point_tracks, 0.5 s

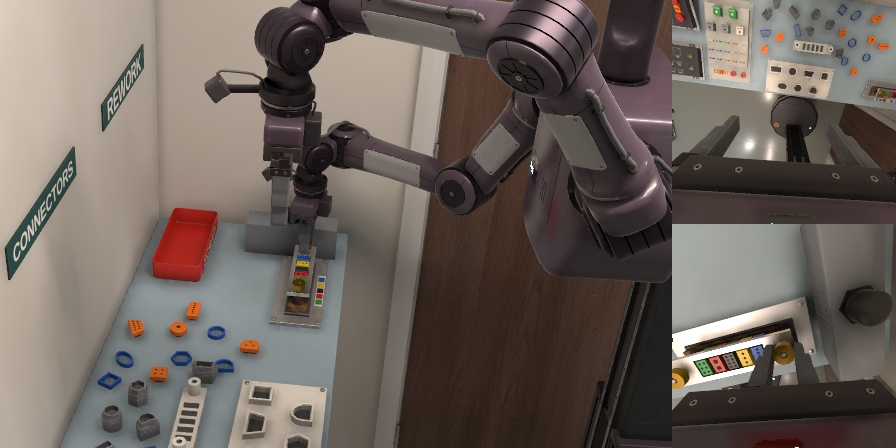R -62 39 2030, -7 86 50, 24 -48 85, 24. L -70 -40 1277, -7 86 51, 1 -51 86, 110. Base. Camera 1138, 7 -86 -51
0: (308.5, 191.1, 1.969)
1: (302.3, 247.3, 2.011)
2: (308.0, 236.9, 2.048)
10: (285.2, 107.5, 1.217)
11: (283.8, 169.2, 1.333)
12: (277.8, 217.3, 1.221)
base: (0.000, 0.000, 0.000)

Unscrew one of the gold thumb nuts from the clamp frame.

0: (308.0, 191.1, 1.970)
1: (301.1, 248.8, 2.007)
2: (307.8, 235.3, 2.055)
10: (284.6, 106.8, 1.218)
11: (283.2, 168.6, 1.334)
12: (277.2, 216.5, 1.222)
